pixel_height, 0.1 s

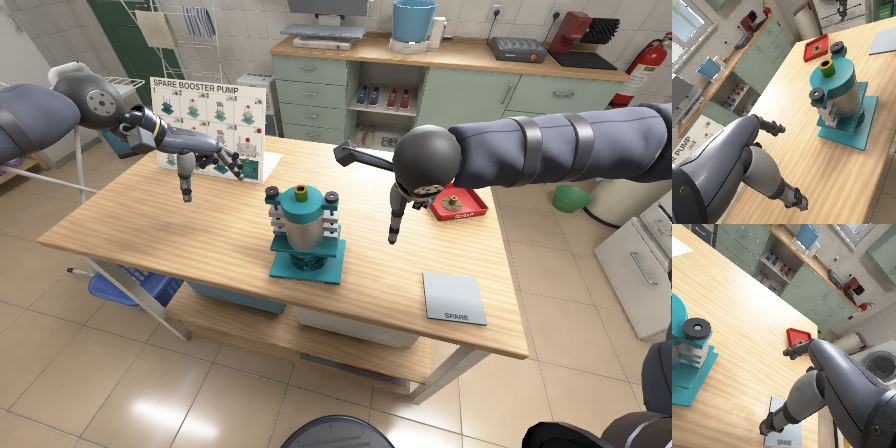R 123 364 354, 0 100 0, 35 0 94, 96, tips 15 -13 123, 24 104 125, 6 106 125, -10 40 66, -21 39 59. L -255 352 434, 0 100 0, -71 0 -70, 96, tips 15 12 123, 24 -102 125, 6 -106 126, -10 -40 66, -21 -39 60. Base. Head -6 48. Camera 587, 0 74 67, 100 0 0

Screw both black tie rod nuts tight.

R399214222t500500500i500502500m500500500r500500500l500500500 L212186224500475500500t500500500i500497499m500500500r500500500l500500500 B500500500
